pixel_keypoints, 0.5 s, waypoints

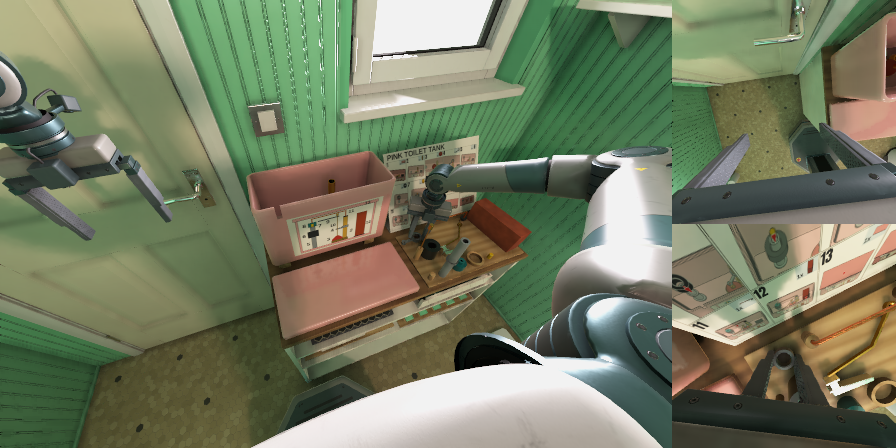R 306 42 845, 0 67 75, 96 20 -18, 36. L -417 -2 448, 0 67 74, 94 -25 23, 128. Base. Head -20 48. Camera 1468, 0 -67 -75

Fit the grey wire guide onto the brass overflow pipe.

R593469460576503463589506466 L241422499 B500500500
